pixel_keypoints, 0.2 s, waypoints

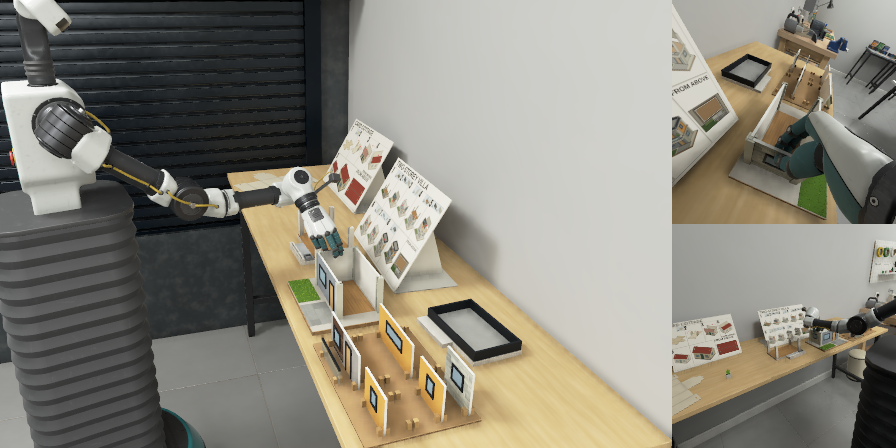R 1 77 1594, 33 85 41, 30 32 -90, 0, tips 15 39 124, 23 54 125, 6 54 124, -10 43 55, -22 42 50. Base. Camera 788, 0 -92 -38

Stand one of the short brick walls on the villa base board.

R485485500498539498500541502t500499500i500501500m500501500r500499501l500500500 B500500500
